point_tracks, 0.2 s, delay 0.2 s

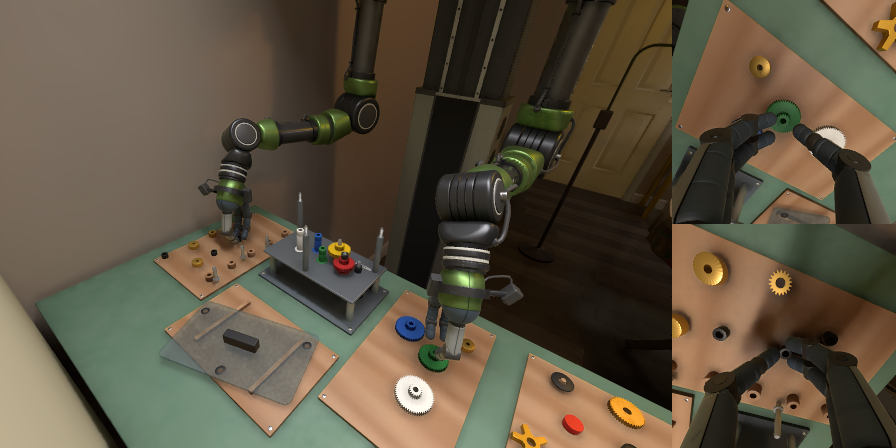R -244 29 762, -6 85 53, 20 -51 84, 6, tips 0 -13 146, 12 10 147, -12 10 147. L 166 189 493, -5 84 54, -14 53 -84, 18, tips 0 18 145, 12 -16 146, -12 -16 146. Base. Camera 459, 6 -85 -53
0: (230.7, 191.0, 0.698)
1: (234.2, 237.4, 0.751)
2: (239.1, 231.8, 0.773)
3: (0.000, -0.013, 0.146)
4: (0.012, 0.010, 0.147)
5: (-0.012, 0.010, 0.147)
10: (459.2, 285.9, 0.428)
11: (440.6, 350.9, 0.477)
12: (437.2, 331.0, 0.508)
13: (0.000, 0.018, 0.145)
14: (0.012, -0.016, 0.146)
15: (-0.012, -0.016, 0.146)
base: (0.000, 0.000, 0.000)

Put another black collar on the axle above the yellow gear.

0: (230.8, 191.5, 0.699)
1: (234.9, 237.2, 0.754)
2: (238.6, 232.9, 0.771)
3: (0.000, -0.006, 0.143)
4: (0.012, 0.005, 0.145)
5: (-0.012, 0.006, 0.145)
10: (459.0, 285.9, 0.428)
11: (440.4, 351.0, 0.477)
12: (437.0, 331.0, 0.508)
14: (0.012, -0.017, 0.146)
15: (-0.012, -0.017, 0.146)
